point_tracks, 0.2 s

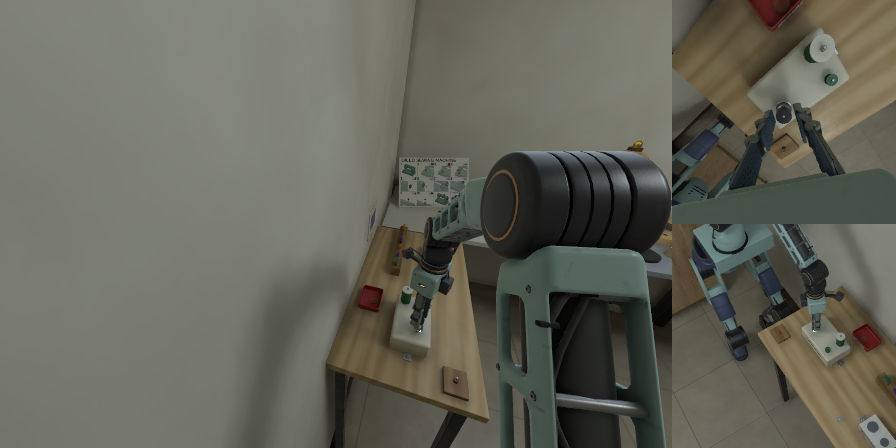R 237 257 704, 0 85 52, 68 -38 62, 35. Camera 703, 0 -86 -52
0: (427.3, 283.4, 0.641)
1: (414.4, 320.3, 0.687)
2: (423.6, 308.5, 0.721)

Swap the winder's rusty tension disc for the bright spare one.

0: (427.7, 283.3, 0.641)
1: (419.4, 322.3, 0.681)
2: (419.2, 306.6, 0.726)
